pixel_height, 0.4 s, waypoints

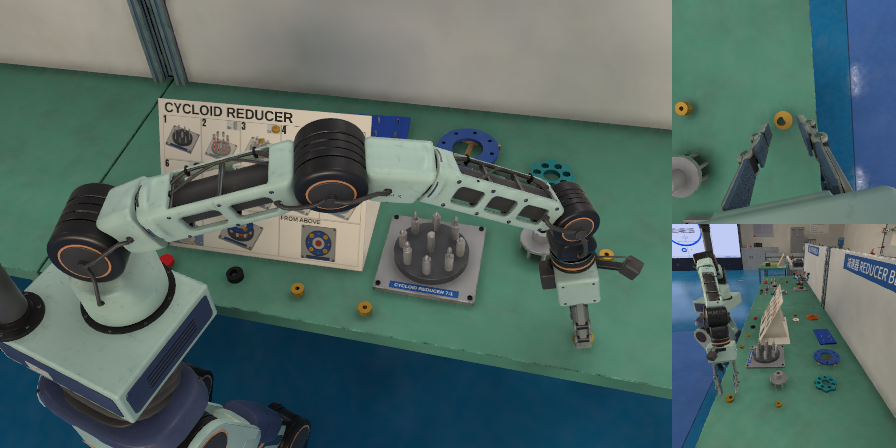R 333 974 636, 23 97 -2, -8 0 -100, 46. Base. Camera 1024, -6 74 67, 100 8 0

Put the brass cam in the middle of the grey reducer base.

R582329031500489500500
